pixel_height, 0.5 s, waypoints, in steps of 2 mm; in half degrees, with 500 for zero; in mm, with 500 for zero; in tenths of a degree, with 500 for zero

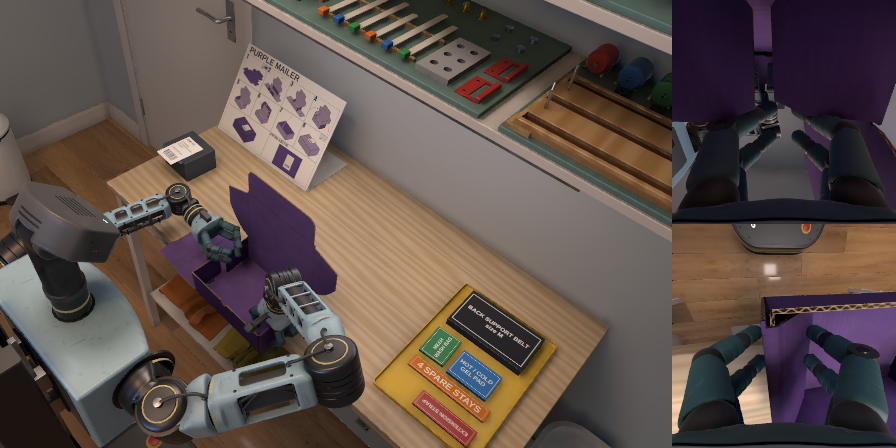R -57 1211 776, -13 98 13, -70 -18 69, 44, tips 19 -30 131, 19 31 131, -19 31 131, -19 -28 130. L -170 1149 957, 71 11 -69, 70 0 71, 13, tips 18 15 130, 19 -14 130, -19 -16 130, -19 17 131. Base. Camera 2031, 6 73 68, 100 -8 0

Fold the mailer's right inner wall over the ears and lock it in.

R273331407487500486474t500512498i500484498m500484498r500514498 L231253437498500500504t501502500i500497501m500500500r500499500 B500500500
